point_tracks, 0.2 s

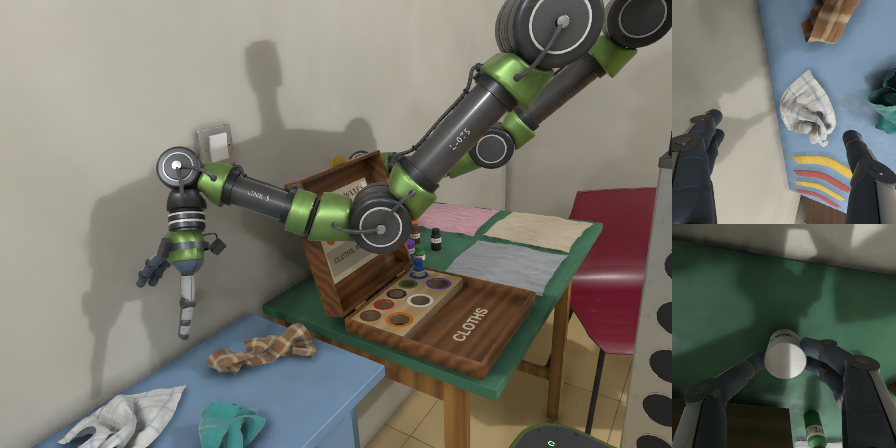R 69 76 1305, 10 93 34, 43 -35 83, 36, tips 0 -27 145, 12 26 147, -12 26 146. L -302 141 819, -39 86 32, 64 50 -58, 126, tips 0 75 145, 12 -74 147, -12 -74 147. Base. Camera 1357, -10 -93 -34
0: (355.9, 209.9, 1.264)
1: (355.6, 254.2, 1.281)
2: (363.2, 246.3, 1.328)
3: (0.000, -0.027, 0.145)
4: (0.012, 0.026, 0.147)
5: (-0.012, 0.026, 0.146)
10: (183.8, 245.0, 0.781)
11: (183.0, 328.9, 0.777)
12: (147.1, 279.0, 0.861)
13: (0.000, 0.075, 0.145)
14: (0.012, -0.074, 0.147)
15: (-0.012, -0.074, 0.147)
base: (0.000, 0.000, 0.000)

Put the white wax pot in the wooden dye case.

0: (357.8, 204.9, 1.265)
1: (358.7, 248.1, 1.289)
2: (364.1, 242.5, 1.323)
3: (0.000, -0.018, 0.143)
4: (0.012, 0.017, 0.145)
5: (-0.012, 0.019, 0.145)
10: (183.9, 245.0, 0.781)
11: (183.0, 328.9, 0.777)
12: (147.2, 279.0, 0.861)
